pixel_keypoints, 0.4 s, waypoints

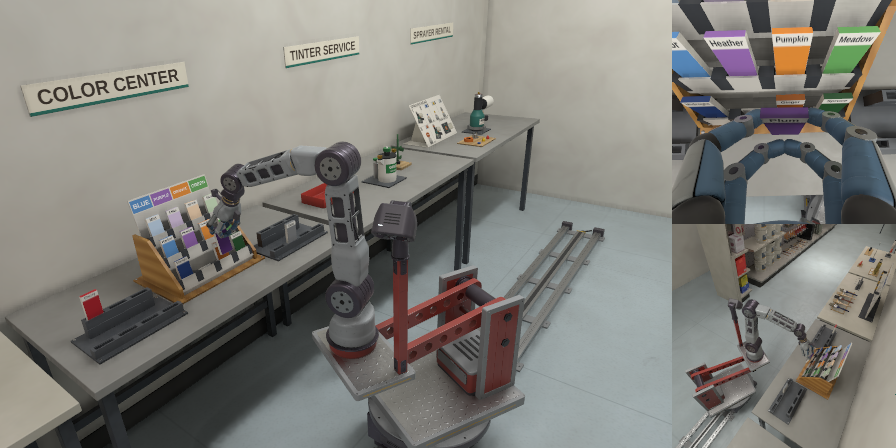R -404 27 1744, -32 69 65, 62 -36 69, 43, tips 19 -28 146, 18 30 146, -18 5 139, -18 -5 139. Base. Camera 903, -6 -91 -41

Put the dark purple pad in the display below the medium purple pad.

R372488489360528492372520487t500535485i500451475m500479487r500521487 B500500501
